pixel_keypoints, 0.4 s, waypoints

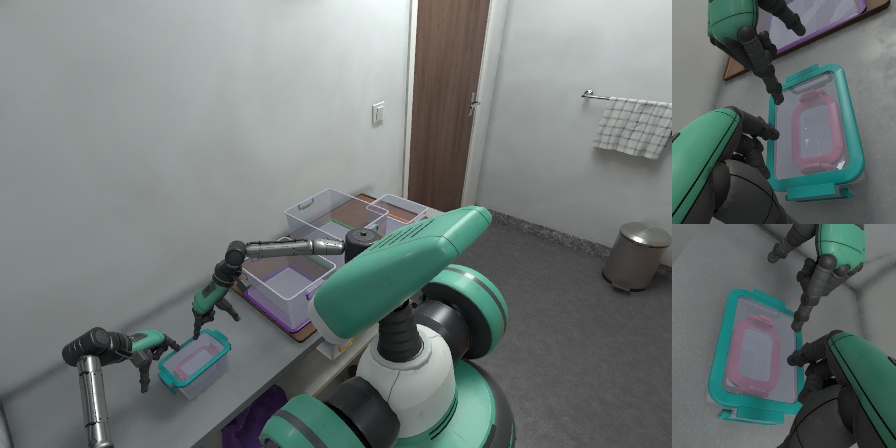R -327 280 994, 6 85 53, -85 32 -41, 70, tips 15 -12 123, 15 103 125, 6 44 74, -10 40 66, -21 39 59. L -428 350 896, 6 84 54, -31 53 -79, 71, tips 15 12 123, 15 -105 124, 6 -43 74, -10 -40 66, -21 -39 60. Base. Camera 866, -6 -84 -54

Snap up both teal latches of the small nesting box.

R370599504394643494365658506t500509502i500495501m500500499r500500500l499500500 L305662495315733501334690492t500492501i500509502m500500500l501500500 B500500500
